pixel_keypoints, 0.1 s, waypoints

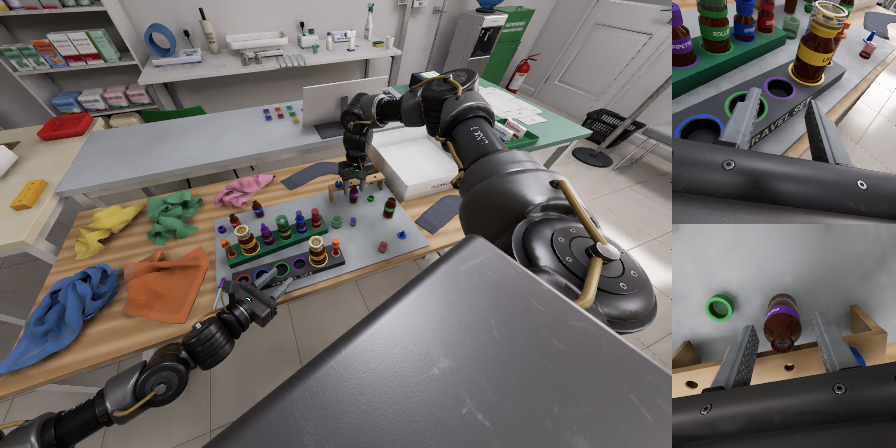R 66 -127 833, -1 63 77, -94 26 -22, 51. L -149 145 602, 49 -43 75, 85 41 -32, 43. Base. Head -36 51. Camera 636, 0 -63 -78

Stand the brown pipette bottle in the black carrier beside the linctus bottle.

R519413517525449515508456515 L409627499453587499435570499 B500500500 E504500
